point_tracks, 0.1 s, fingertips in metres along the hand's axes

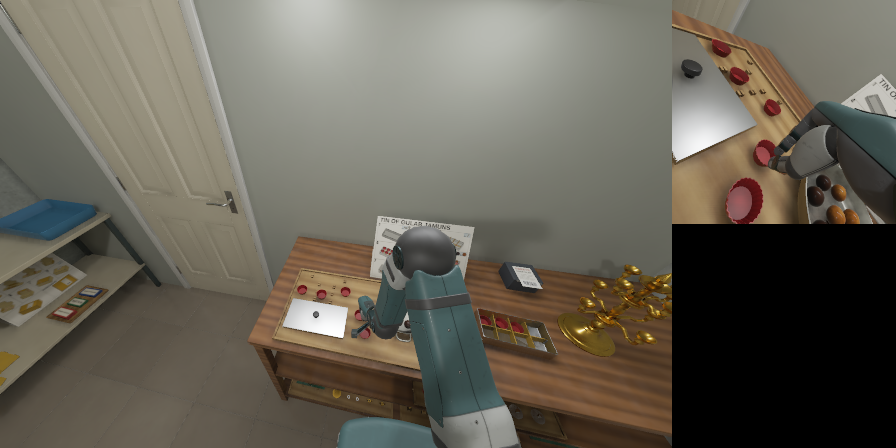R 104 355 874, -2 69 73, -16 -72 68, 0, tips 15 36 125, 16 55 127, 6 43 74. Base. Camera 890, 0 -78 -63
0: (365.4, 300.4, 0.787)
1: (362.4, 316.4, 0.867)
2: (361.1, 311.3, 0.881)
3 thumb: (0.015, 0.036, 0.125)
4 index: (0.016, 0.055, 0.127)
5 middle: (0.006, 0.043, 0.074)
base: (0.000, 0.000, 0.000)

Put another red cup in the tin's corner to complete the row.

0: (363.8, 303.4, 0.803)
1: (360.9, 318.9, 0.883)
2: (359.7, 313.8, 0.897)
4 index: (0.015, 0.060, 0.127)
